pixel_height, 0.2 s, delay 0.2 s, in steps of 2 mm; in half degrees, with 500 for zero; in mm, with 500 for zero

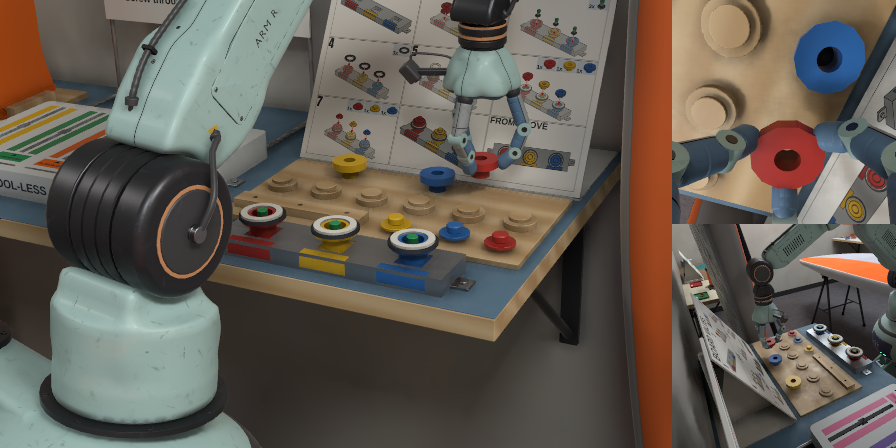R 165 516 1353, 0 100 0, 61 0 79, 39, tips 0 -26 146, 26 15 146, -23 14 147. Camera 1431, -2 41 91, 100 4 0

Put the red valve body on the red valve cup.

R421149470500466499485t500517493i480489491m521487489
